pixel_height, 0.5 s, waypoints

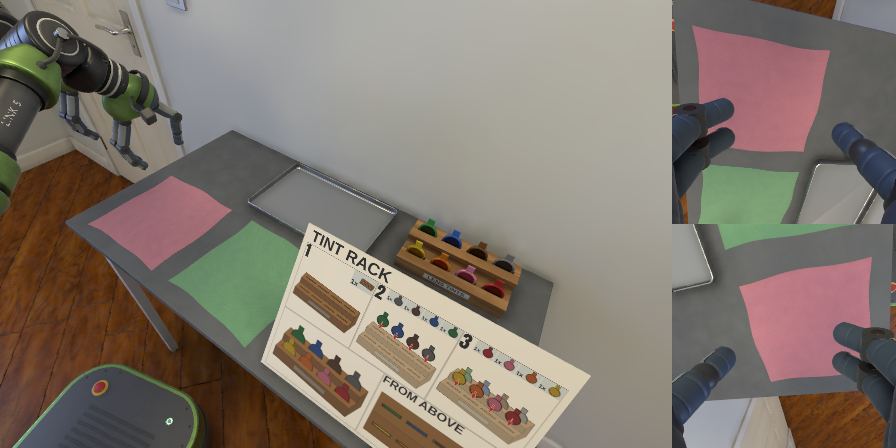R -334 409 579, 7 99 11, -65 13 -75, 69, tips 0 -44 146, 12 42 146, -12 42 147. L -482 411 678, 8 99 11, 48 -14 87, 69, tips 0 44 146, 12 -43 147, -12 -43 147. Base. Camera 661, 5 72 69, 100 -7 0

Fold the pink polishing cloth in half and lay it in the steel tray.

R177204098493499505501t500500500i500500500m500500500 L131174097493499505501t500500500i500500500m500500500 B500500500
